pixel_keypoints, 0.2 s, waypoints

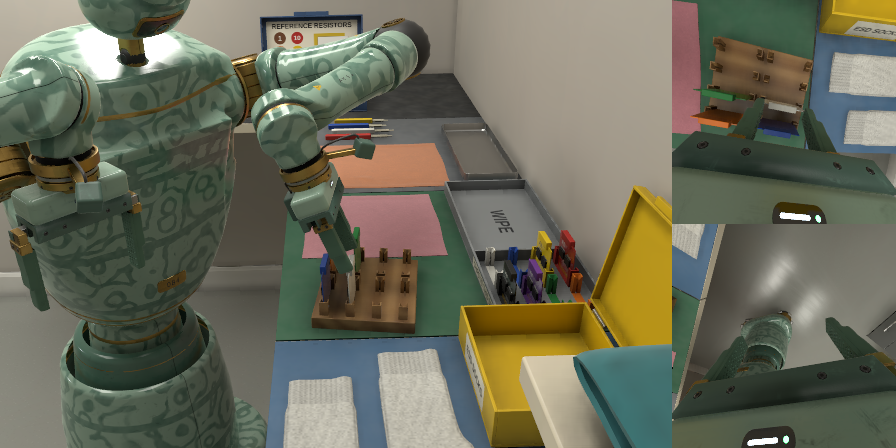R -282 60 791, 2 89 46, -69 35 -64, 110. L 14 41 990, 40 83 38, -12 46 -88, 54. Base. Camera 595, -2 -89 -46

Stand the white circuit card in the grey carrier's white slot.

R235434500 L475443505506569505512530504 B500500500
